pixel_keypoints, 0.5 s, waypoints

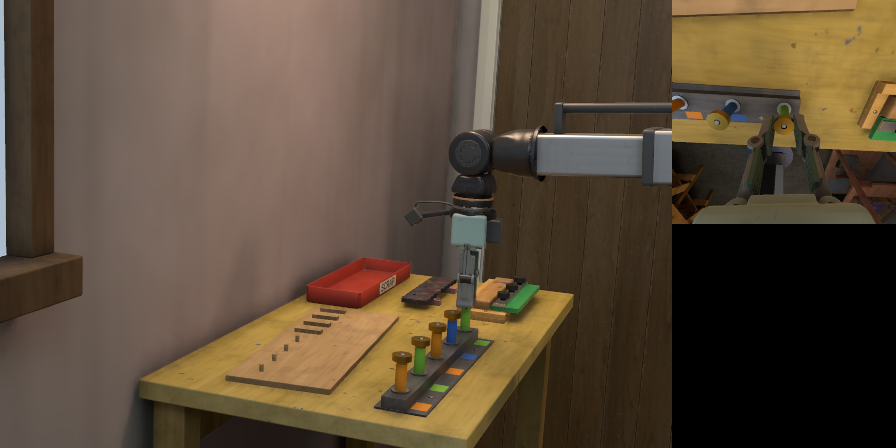R 207 114 1597, -4 99 17, 27 -15 95, 24. Camera 1220, 4 -99 -17

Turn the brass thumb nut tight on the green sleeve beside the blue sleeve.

R634494500638612496621599504
